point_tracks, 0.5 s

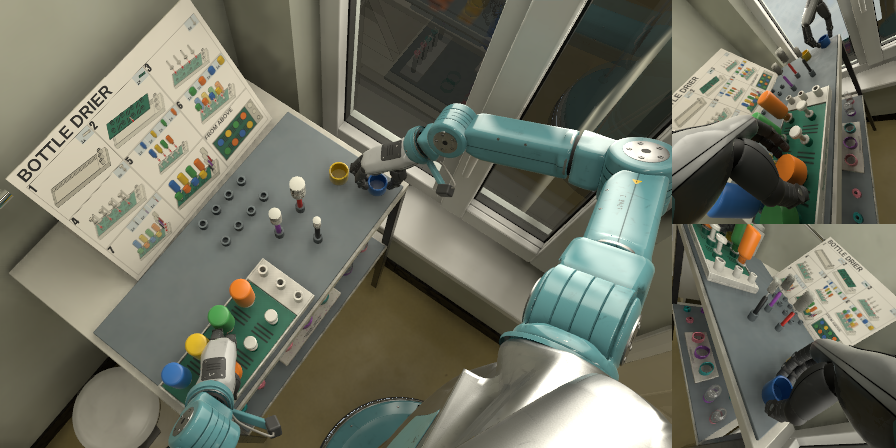R 82 -78 1112, -1 36 93, -99 -11 3, 32, tips 15 24 124, 22 71 125, 4 71 125. L -174 240 948, -3 36 93, 15 92 -35, 55, tips 15 -11 125, 22 -81 126, 4 -82 126. Base. Camera 1035, 1 -36 -93
0: (383.0, 153.1, 0.999)
1: (390.8, 183.8, 1.111)
2: (364.0, 181.0, 1.112)
3: (0.015, 0.024, 0.124)
4: (0.022, 0.071, 0.125)
5: (0.004, 0.071, 0.125)
10: (218.1, 358.2, 0.836)
11: (231.4, 392.0, 0.935)
12: (227.4, 345.9, 0.961)
13: (0.015, -0.011, 0.125)
14: (0.022, -0.081, 0.126)
15: (0.004, -0.082, 0.126)
base: (0.000, 0.000, 0.000)

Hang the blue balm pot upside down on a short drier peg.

0: (385.6, 137.8, 0.968)
1: (388.8, 174.9, 1.076)
2: (368.9, 172.3, 1.077)
3: (0.016, 0.032, 0.123)
4: (0.021, 0.067, 0.125)
5: (0.004, 0.069, 0.124)
10: (209.2, 363.3, 0.807)
11: (228.3, 390.4, 0.912)
12: (224.2, 343.0, 0.932)
13: (0.015, -0.012, 0.125)
14: (0.022, -0.082, 0.126)
